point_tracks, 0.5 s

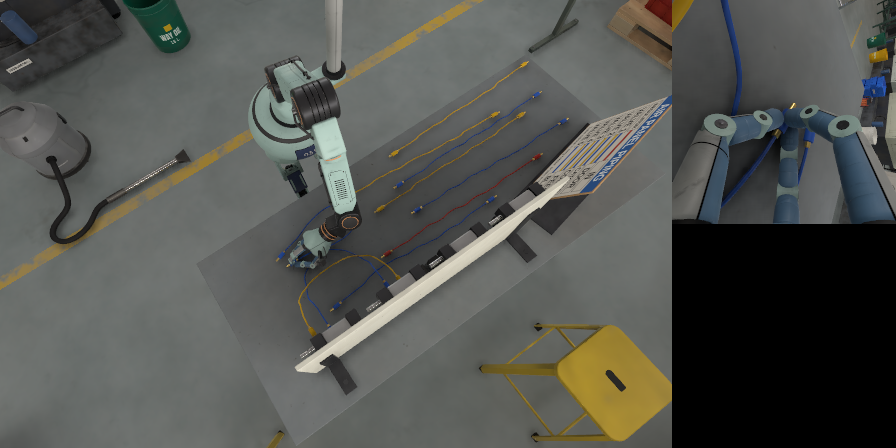R -132 122 1278, -67 60 44, -70 -70 -11, 6, tips 0 -9 143, 8 5 144, -9 12 146. Base. Camera 2083, -8 -36 -93
0: (318.3, 239.2, 1.224)
1: (297.1, 263.6, 1.279)
2: (291.3, 257.9, 1.276)
3: (0.000, -0.009, 0.143)
4: (0.008, 0.005, 0.144)
5: (-0.009, 0.012, 0.146)
base: (0.000, 0.000, 0.000)

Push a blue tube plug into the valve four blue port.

0: (317.4, 238.6, 1.221)
1: (295.6, 262.3, 1.276)
2: (291.2, 258.0, 1.274)
3: (0.000, -0.006, 0.142)
4: (0.002, 0.001, 0.140)
5: (0.000, 0.000, 0.140)
